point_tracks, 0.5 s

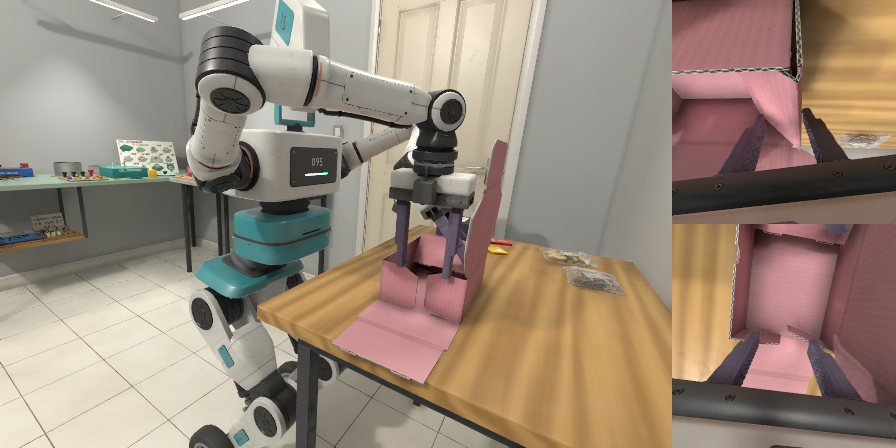R 157 73 565, 0 95 32, 84 18 -51, 72. L 304 76 713, 47 84 -27, 53 -2 85, 55. Base. Camera 1090, 5 -97 -24
0: (429.0, 198.6, 0.527)
1: (398.5, 257.6, 0.589)
2: (448.7, 269.9, 0.542)
10: (439.3, 212.7, 0.745)
11: (471.5, 254.9, 0.745)
12: (466.0, 258.7, 0.681)
base: (0.000, 0.000, 0.000)

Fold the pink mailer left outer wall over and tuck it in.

0: (428.5, 204.7, 0.528)
1: (396.8, 262.5, 0.590)
2: (447.0, 276.1, 0.543)
10: (430.0, 227.0, 0.747)
11: (470.9, 260.9, 0.746)
12: (464.7, 270.2, 0.684)
